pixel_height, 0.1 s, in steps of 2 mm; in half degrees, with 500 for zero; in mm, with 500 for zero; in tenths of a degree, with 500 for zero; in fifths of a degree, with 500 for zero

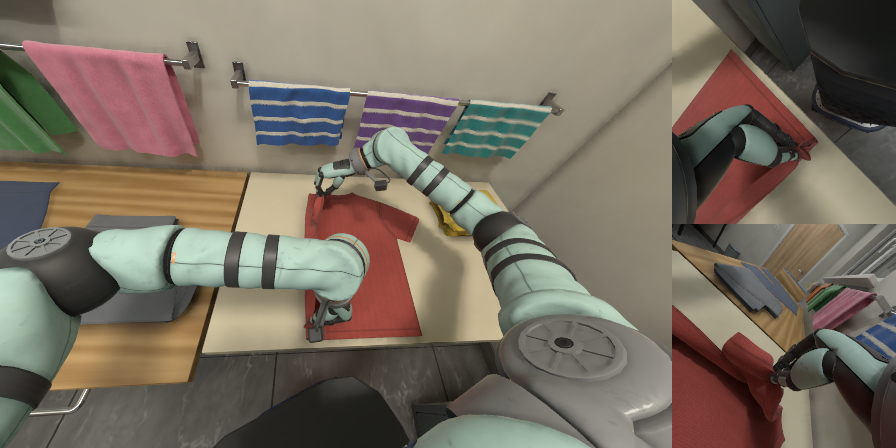R 8 418 433, -26 96 -2, -97 -26 0, 0, tips 13 34 105, 17 45 105, 3 40 106. L 10 473 128, -57 82 -6, -82 -58 -5, 0, tips 13 -33 105, 19 -43 106, 4 -41 105. Base. Head -26 39. Camera 1264, 8 78 62, 99 -10 0

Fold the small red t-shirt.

R329195418500499504501t504533481i500481490m502487492 L319319395498501504500t504466481i496524487m500510494
